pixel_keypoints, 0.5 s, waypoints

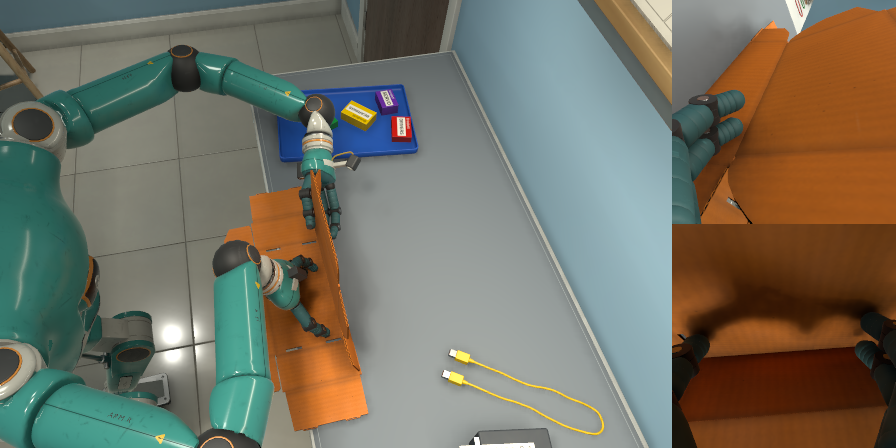R -39 139 1074, 48 34 81, -26 -83 50, 112, tips 0 -66 145, 12 64 146, -12 63 146. L -31 5 1071, 3 96 -29, -38 -26 -89, 59, tips 0 38 146, 12 -37 147, -12 -39 146. Base. Camera 991, 1 -56 -83

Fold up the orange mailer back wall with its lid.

R445595513487661518472577509t500508503i500498502m500500500 L485412504472494512498507497t500500500i500500500m500511500 B500500500
